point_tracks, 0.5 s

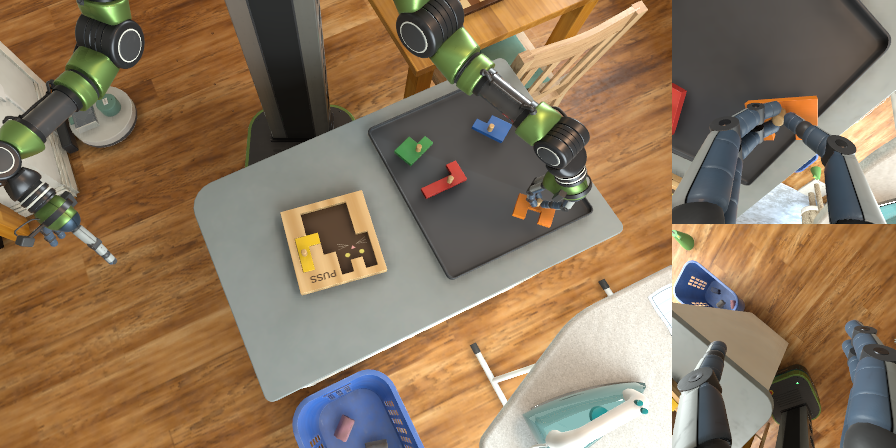R -544 51 978, 2 61 79, -92 -30 25, 126, tips 0 -75 146, 12 74 147, -12 74 147. L 485 -52 1072, -1 28 96, 82 55 -16, 2, tips 0 8 145, 12 -11 147, -12 -12 147. Base. Camera 1110, -4 -31 -95
0: (53.2, 211.2, 0.884)
1: (108.7, 257.3, 0.960)
2: (55.2, 236.3, 0.997)
3: (0.000, -0.075, 0.146)
4: (0.012, 0.074, 0.147)
5: (-0.012, 0.074, 0.147)
10: (566.6, 181.8, 0.957)
11: (545.6, 203.3, 1.070)
12: (537.2, 198.2, 1.074)
13: (0.000, 0.008, 0.145)
14: (0.012, -0.011, 0.147)
15: (-0.012, -0.012, 0.147)
base: (0.000, 0.000, 0.000)

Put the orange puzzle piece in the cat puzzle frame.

0: (52.7, 211.0, 0.884)
1: (108.2, 257.1, 0.961)
2: (54.8, 236.1, 0.997)
10: (492.6, 173.1, 0.950)
11: (495.5, 209.2, 1.039)
12: (486.6, 207.0, 1.048)
13: (0.000, 0.001, 0.142)
14: (0.012, -0.006, 0.146)
15: (-0.012, -0.006, 0.145)
